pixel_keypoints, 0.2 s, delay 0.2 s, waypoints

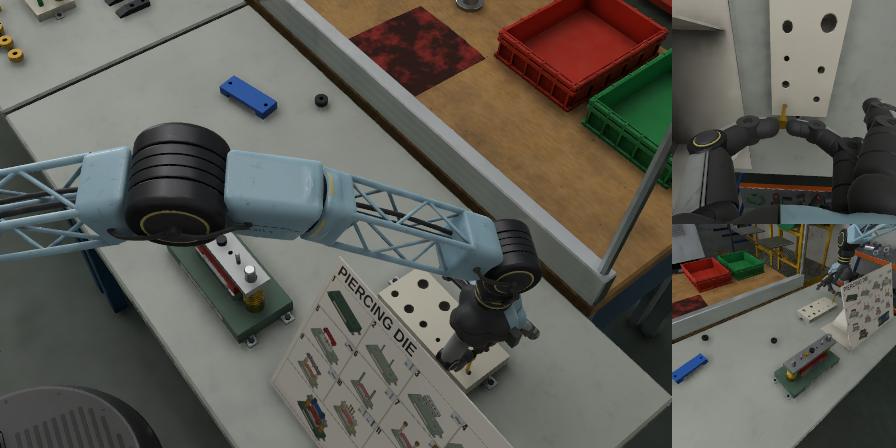R 229 215 1299, -3 61 79, 81 -45 37, 7, tips 0 -18 158, 30 108 170, 0 13 160, -30 110 169. Base. Camera 2118, 0 -59 -80

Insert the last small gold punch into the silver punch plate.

R609569504594633505603624503t500505497i500491506m500492496r500492505 B500500500
